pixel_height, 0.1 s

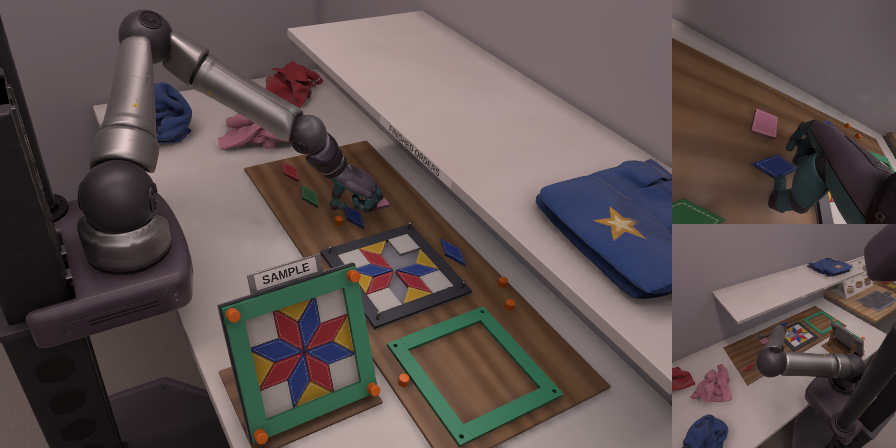R 96 823 1041, 0 100 0, 99 0 11, 23, tips 16 20 106, 17 73 108, 6 44 74, -10 41 66, -21 39 60. Base. Camera 851, 4 64 77, 100 -7 0

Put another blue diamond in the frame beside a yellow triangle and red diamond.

R354211024500500500499t500500500i500499500m500500500r500500500l500500500 B500500500
